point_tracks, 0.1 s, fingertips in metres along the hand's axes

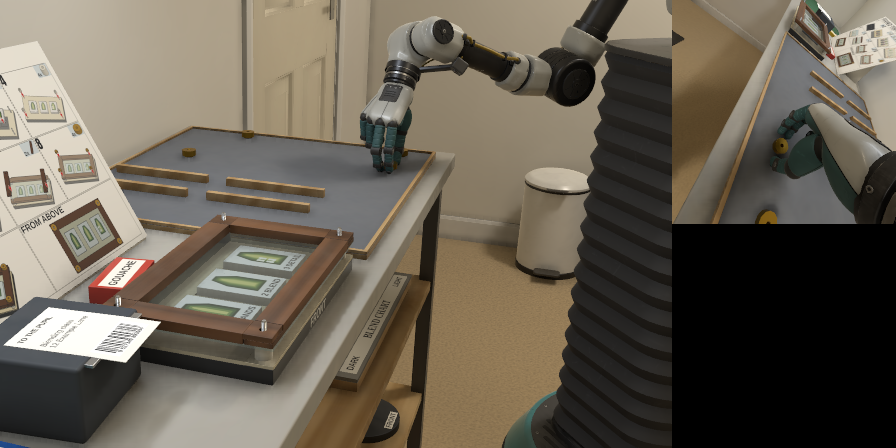R 99 -113 1474, -3 93 36, -45 31 -84, 37, tips 15 21 125, 24 73 125, 6 73 125, -10 40 66, -21 39 59. Base. Camera 434, 3 -94 -35
0: (393.8, 95.0, 1.431)
1: (396.0, 156.8, 1.499)
2: (383.6, 164.6, 1.450)
3 thumb: (0.015, 0.021, 0.125)
4 index: (0.024, 0.073, 0.125)
5 middle: (0.006, 0.073, 0.125)
6 ring: (-0.010, 0.040, 0.066)
7 little: (-0.021, 0.039, 0.059)
base: (0.000, 0.000, 0.000)

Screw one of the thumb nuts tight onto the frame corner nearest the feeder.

0: (394.2, 95.1, 1.432)
1: (396.2, 157.0, 1.499)
2: (383.8, 164.7, 1.450)
3 thumb: (0.015, 0.021, 0.124)
4 index: (0.024, 0.074, 0.125)
6 ring: (-0.010, 0.041, 0.066)
